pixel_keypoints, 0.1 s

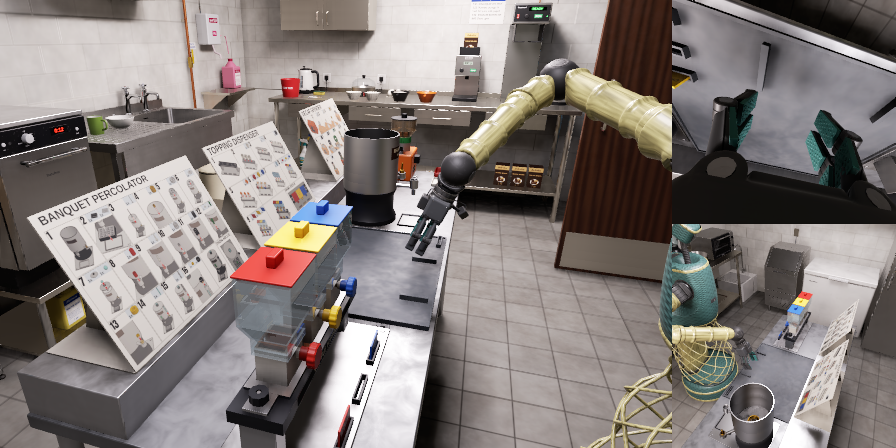R 227 48 1266, -36 82 45, -29 36 -89, 75. Base. Camera 614, 0 -93 -38

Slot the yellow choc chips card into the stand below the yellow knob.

R602463540585505537580524540 B500500500
